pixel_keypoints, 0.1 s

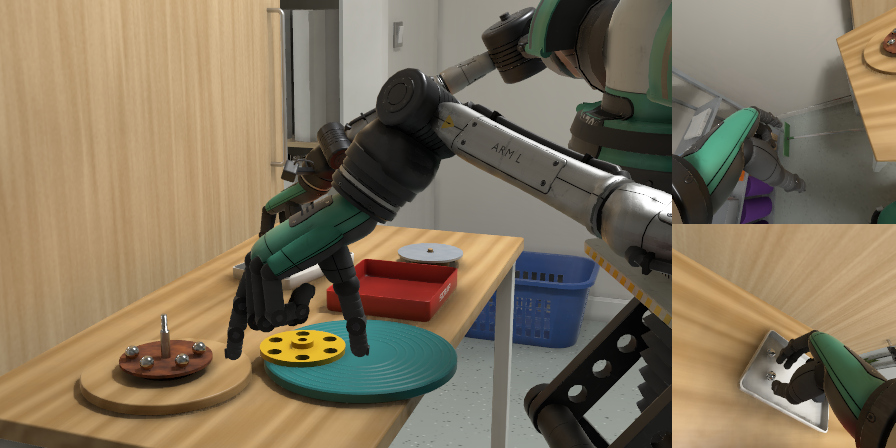R -88 51 1600, 2 97 25, -81 -13 57, 26, tips 15 27 125, 24 67 125, 6 67 126, -10 40 64, -22 40 58. L -34 101 781, 1 97 25, 100 -2 5, 64, tips 15 7 124, 15 -100 125, 6 -44 74, -10 -40 66, -21 -39 60. Base. Camera 1292, -1 -97 -25

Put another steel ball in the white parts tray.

R442396482457502481434497483t500500500i500499500m500500500r500500502l500500501 L457471500t500500500i500500500m500500499r500500500l500500500 B500500500
